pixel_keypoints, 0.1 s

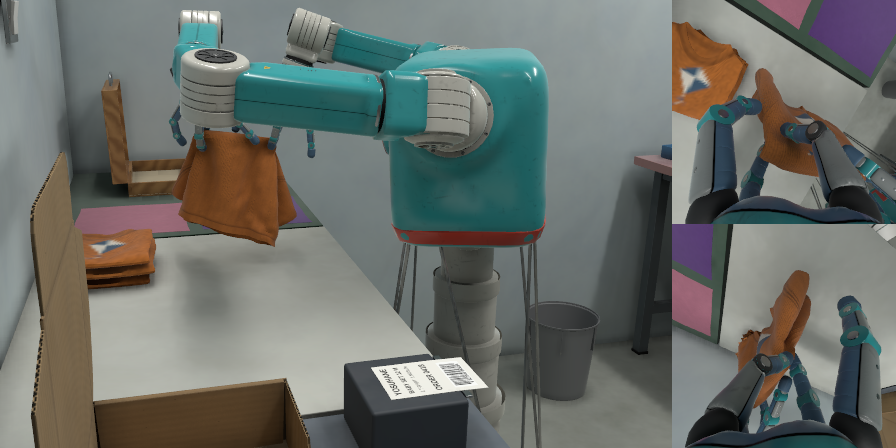R -119 -160 1412, -32 92 23, -2 23 -97, 0, tips 0 5 120, 75 0 122, 0 12 128, -75 0 122. L -247 -154 1387, -7 83 55, 6 -55 84, 4, tips 0 4 120, 40 0 123, 0 -14 123, -96 0 108. Base. Camera 484, 0 -96 -28

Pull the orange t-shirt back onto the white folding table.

R459283499440372499439374499t500522480m500451454 L369285499371372498369379501t500492495i501500500m500513493r501500500 B470500497
